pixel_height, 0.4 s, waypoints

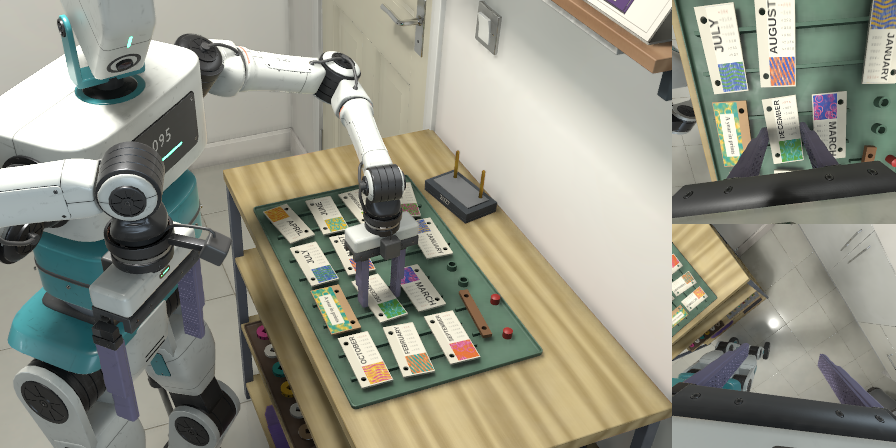R -197 744 693, 0 100 0, -41 0 -91, 128. L 88 1126 1235, 0 100 0, 91 0 42, 57. Base. Camera 1149, 0 61 79, 100 0 0

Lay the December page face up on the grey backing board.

L378288036500499500495 B500500500
